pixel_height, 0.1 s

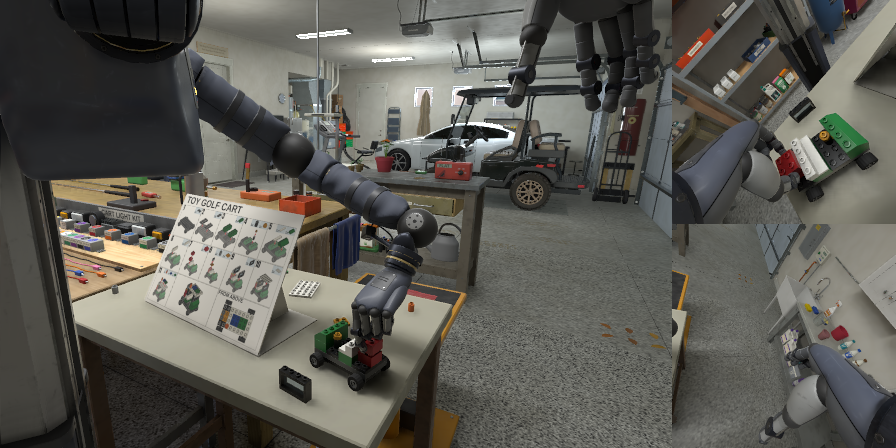R 218 -27 400, 0 100 0, 92 0 40, 96, tips 15 -12 123, 21 106 124, 4 106 125, -13 107 122, -28 104 102. L 66 380 629, 0 100 0, 71 0 70, 15, tips 18 -24 124, 15 -65 125, 6 -45 63, -10 -43 56, -22 -42 51. Base. Camera 458, 0 25 97, 100 -1 0

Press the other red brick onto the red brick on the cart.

R559096484 L369344072500500500485t502475492i504524491m500500500r500500500l501500500 B500500500
